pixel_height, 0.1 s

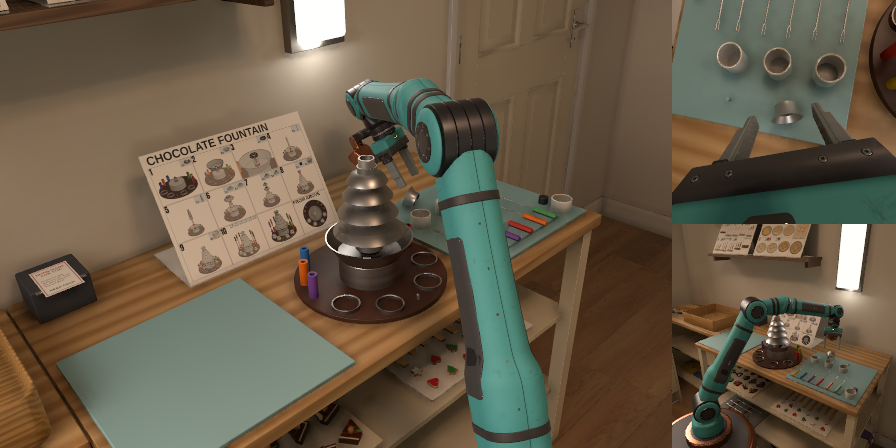R 149 637 1429, 44 87 -23, -46 0 -89, 75. Camera 729, -3 47 88, 100 5 0

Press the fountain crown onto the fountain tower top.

R406177088500500500500
